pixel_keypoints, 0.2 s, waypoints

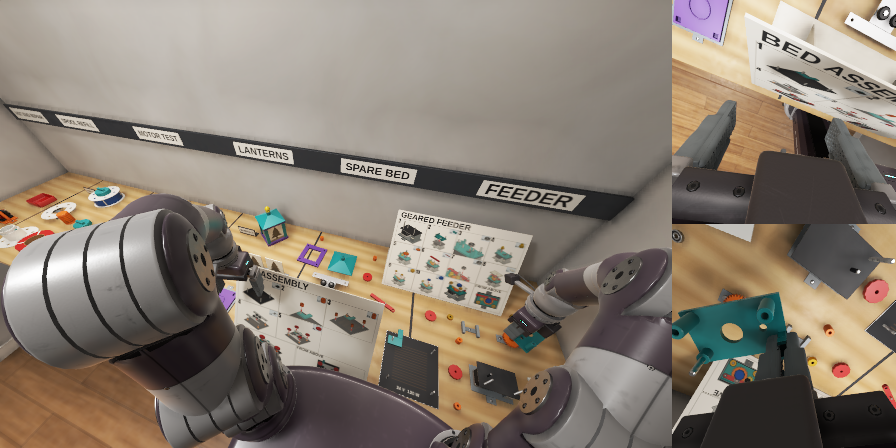R 487 295 616, 1 73 69, -90 31 -31, 7. L -245 161 569, -1 72 69, 100 7 -6, 94. Base. Camera 1581, 0 -73 -69

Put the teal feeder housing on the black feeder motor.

R693640471670668470663670481 L388550500425596500382590500 B500500500
